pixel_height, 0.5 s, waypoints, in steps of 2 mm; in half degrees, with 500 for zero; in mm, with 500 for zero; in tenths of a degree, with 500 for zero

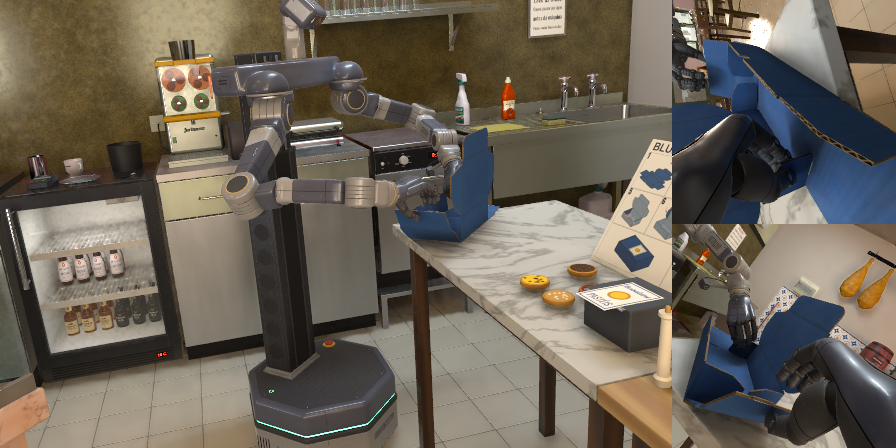R 184 403 1480, 48 78 41, 59 -63 50, 38, tips 14 19 125, 21 72 126, 4 72 126, -12 73 121, -28 75 109. L 359 472 1722, 59 73 -35, 62 -13 77, 0, tips 15 -41 124, 21 -54 126, 4 -51 123, -12 -48 121, -27 -50 109. Base. Camera 1335, -2 28 96, 100 8 0

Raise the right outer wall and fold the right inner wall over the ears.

R422196478499491501487t501511498i500495499m500497499r500493500l500494500 L469206429502500502500t506464479i497526486m500505498r501501500l500500500 B500500500
